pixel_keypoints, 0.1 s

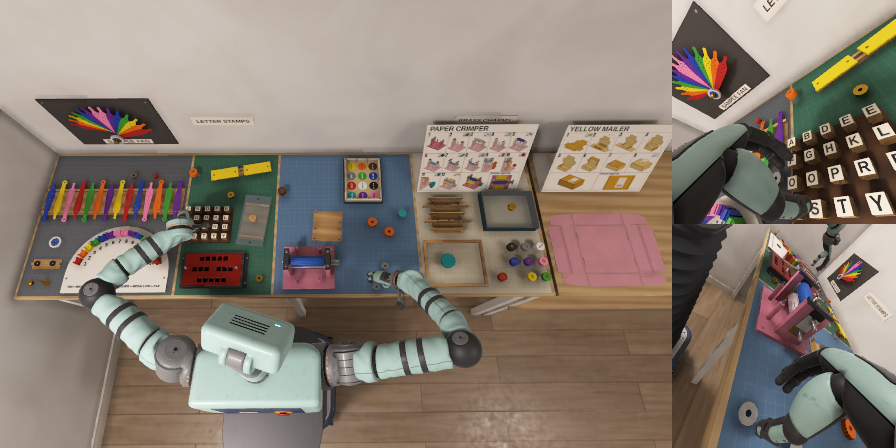R 155 217 1359, 0 37 93, -87 -46 18, 40, tips 12 13 105, 20 65 106, 6 66 106. L -539 2 1392, 1 37 93, 50 80 -33, 40, tips 12 -13 105, 20 -66 105, 5 -66 105. Base. Camera 1420, 0 -37 -93

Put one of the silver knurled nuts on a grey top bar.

R545575500549594499533580501t500500500i500500500m500500500 L337476505354503507347489503t500500500i500500500m500500500 B500500500
